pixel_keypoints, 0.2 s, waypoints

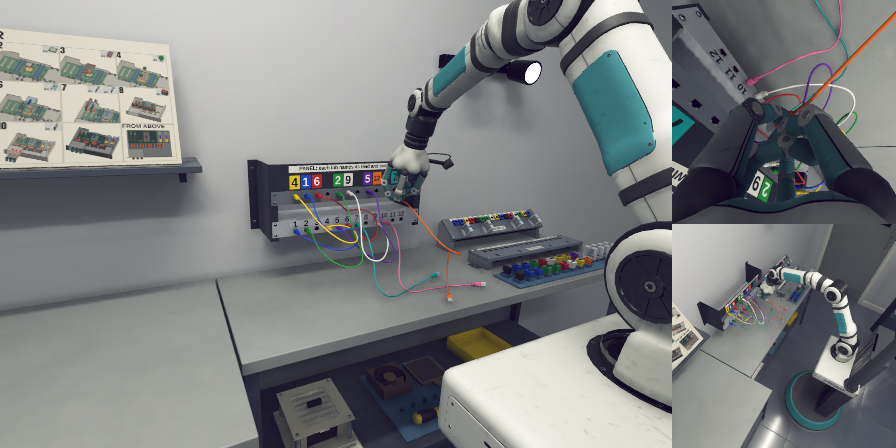R 177 -73 971, -16 85 51, -84 16 -52, 7, tips 0 -2 139, -14 5 115, 6 11 139, -7 18 142, 20 7 90. Base. Camera 1308, 2 -96 -27

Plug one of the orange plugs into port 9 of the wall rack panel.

R574397499565458497560459501t500517483i496501493m496489492r500486495l499499504 B501500500
